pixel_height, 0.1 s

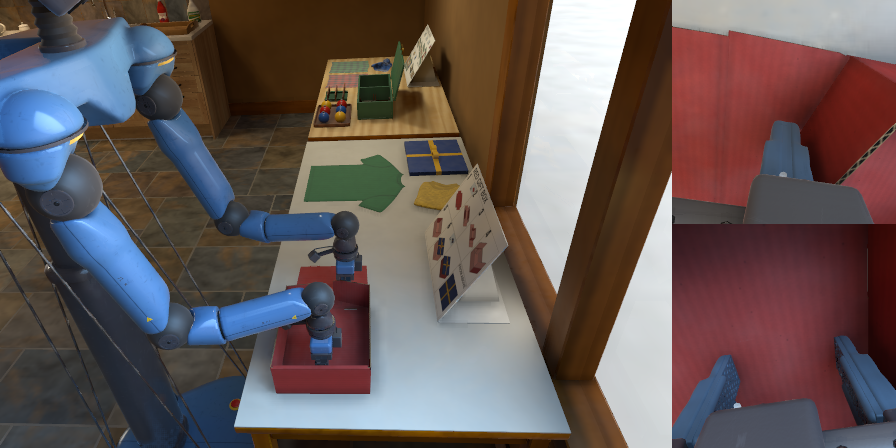R -85 960 787, 0 100 0, -5 0 -100, 80. L -29 934 1034, -4 100 0, -5 0 -100, 0. Base. Camera 974, -3 56 83, 100 6 0

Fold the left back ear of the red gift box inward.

R324367005500500501501 L343293042500500497500 B500500500
